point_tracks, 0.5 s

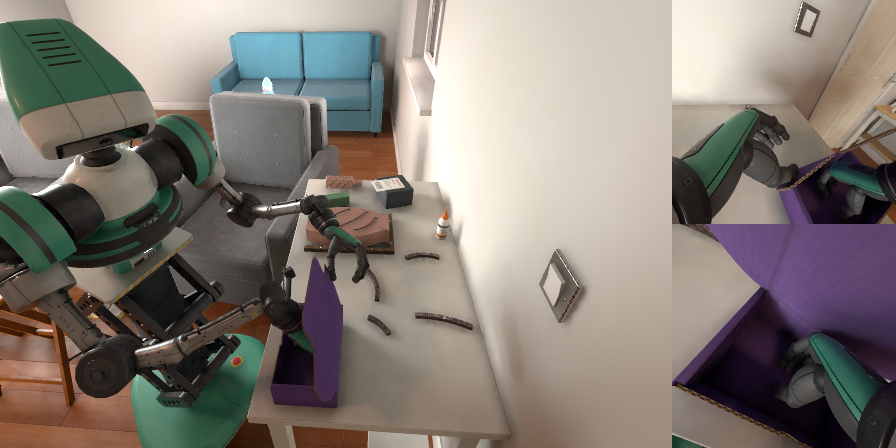R -66 310 882, -21 74 64, 98 20 8, 26, tips 15 27 124, 21 66 126, 4 68 125, -12 68 122, -28 70 109. L 23 131 896, -8 95 -29, -98 -2 21, 39, tips 15 -18 124, 21 -72 125, 4 -73 125, -13 -73 122, -28 -75 109. Base. Camera 803, -2 -79 -61
0: (316.7, 321.7, 0.806)
1: (299.1, 347.6, 0.880)
2: (317.2, 350.8, 0.884)
3: (0.015, 0.027, 0.124)
4: (0.021, 0.066, 0.126)
5: (0.004, 0.068, 0.125)
6: (-0.012, 0.068, 0.122)
7: (-0.028, 0.070, 0.109)
10: (347.8, 229.3, 0.930)
11: (332.6, 274.8, 0.902)
12: (356.0, 276.1, 0.890)
13: (0.015, -0.018, 0.124)
14: (0.021, -0.072, 0.125)
15: (0.004, -0.073, 0.125)
16: (-0.013, -0.073, 0.122)
17: (-0.028, -0.075, 0.109)
base: (0.000, 0.000, 0.000)

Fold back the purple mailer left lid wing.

0: (325.9, 329.5, 0.805)
1: (298.4, 348.5, 0.879)
2: (318.6, 354.5, 0.889)
4: (0.022, 0.082, 0.127)
10: (360.6, 227.6, 0.940)
11: (345.9, 272.3, 0.914)
12: (366.7, 273.9, 0.900)
13: (0.015, -0.021, 0.124)
14: (0.021, -0.073, 0.125)
15: (0.004, -0.072, 0.125)
